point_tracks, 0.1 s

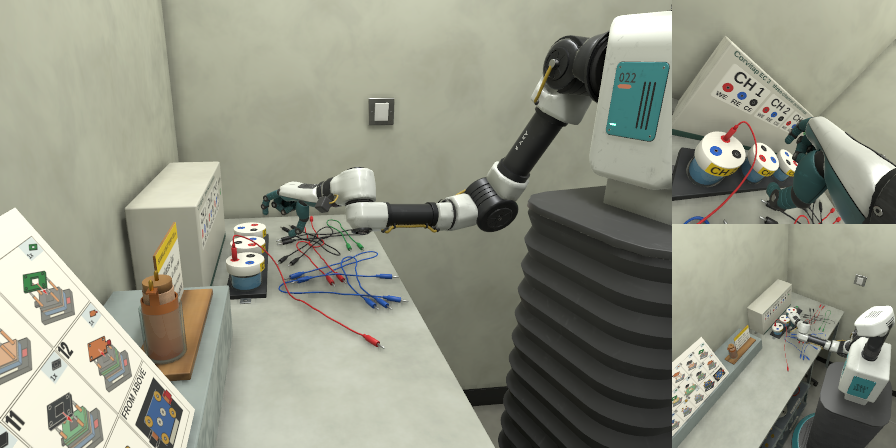R -133 -4 1129, -47 70 54, -77 -63 14, 43, tips 15 7 119, 15 87 120, 6 43 74, -10 40 66, -21 39 60. Base. Camera 512, 0 -95 -33
0: (300.2, 183.2, 1.065)
1: (287.9, 230.0, 1.125)
2: (267.6, 213.0, 1.134)
3: (0.015, 0.007, 0.119)
4: (0.015, 0.087, 0.120)
5: (0.006, 0.043, 0.074)
6: (-0.010, 0.040, 0.066)
7: (-0.021, 0.039, 0.060)
base: (0.000, 0.000, 0.000)

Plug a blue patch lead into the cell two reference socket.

0: (308.9, 181.6, 1.111)
1: (297.1, 231.5, 1.147)
2: (278.5, 216.4, 1.169)
5: (0.006, 0.044, 0.073)
7: (-0.021, 0.039, 0.059)
